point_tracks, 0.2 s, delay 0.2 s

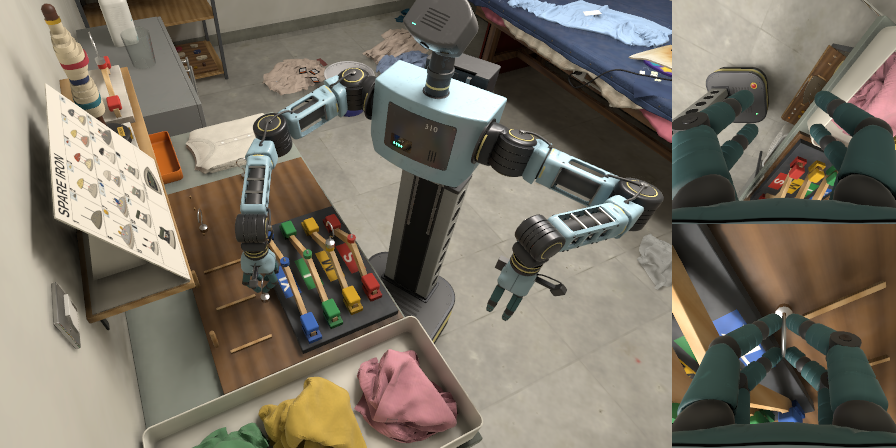R -195 155 1185, -2 66 75, -100 0 -2, 2, tips 19 -9 132, 19 9 132, -19 8 132, -19 -9 132. L 381 172 1009, -2 66 75, -59 60 -54, 54, tips 18 35 131, 19 -35 131, -19 -34 131, -19 35 131. Base. Camera 1091, 2 -66 -75
0: (256.2, 253.9, 1.095)
1: (265.5, 281.5, 1.185)
2: (257.2, 281.5, 1.185)
3: (0.019, -0.009, 0.132)
4: (0.019, 0.009, 0.132)
5: (-0.019, 0.008, 0.132)
6: (-0.019, -0.009, 0.132)
10: (521.0, 268.0, 0.919)
11: (497.2, 310.8, 0.989)
12: (509.7, 288.0, 1.029)
13: (0.018, 0.035, 0.131)
14: (0.019, -0.035, 0.131)
15: (-0.019, -0.034, 0.131)
16: (-0.019, 0.035, 0.131)
base: (0.000, 0.000, 0.000)

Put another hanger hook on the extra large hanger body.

0: (255.3, 249.5, 1.082)
1: (264.4, 277.8, 1.172)
2: (256.8, 277.7, 1.172)
3: (0.019, -0.004, 0.130)
4: (0.019, 0.003, 0.130)
5: (-0.019, 0.005, 0.130)
6: (-0.019, -0.006, 0.130)
10: (521.0, 268.0, 0.919)
11: (497.2, 310.9, 0.989)
12: (509.7, 288.0, 1.029)
14: (0.019, -0.036, 0.131)
15: (-0.019, -0.035, 0.131)
16: (-0.019, 0.035, 0.130)
